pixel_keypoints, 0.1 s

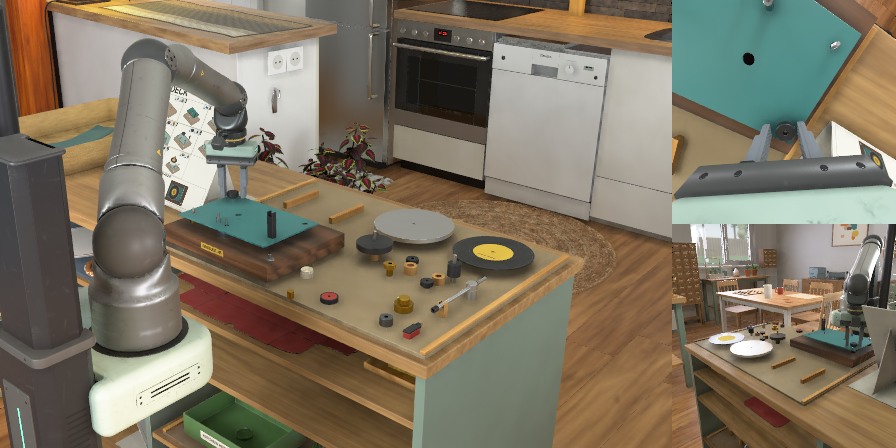R -239 -75 1990, -1 92 38, -99 -6 12, 37. Base. Camera 784, 1 -92 -38

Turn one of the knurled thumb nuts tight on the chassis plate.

R396377500409452500386451500 B500500500
